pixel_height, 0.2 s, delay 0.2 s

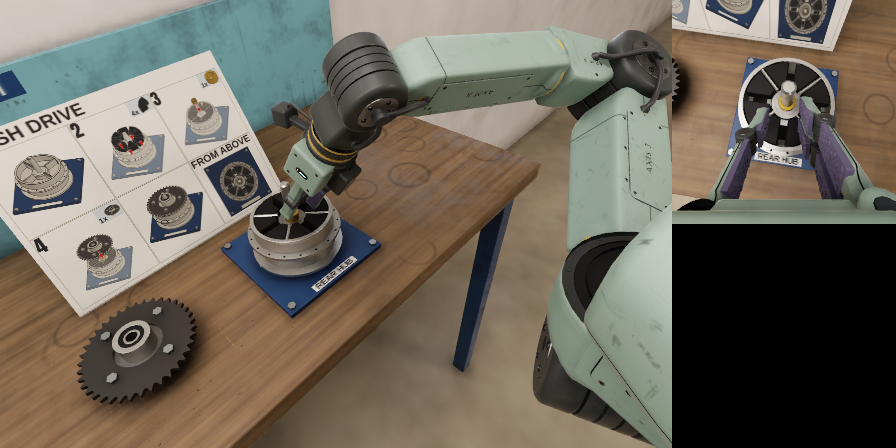R -93 362 452, -43 84 34, 62 -1 78, 34. Base. Camera 492, -7 67 73, 99 10 0

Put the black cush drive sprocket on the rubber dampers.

R267222143509484512529
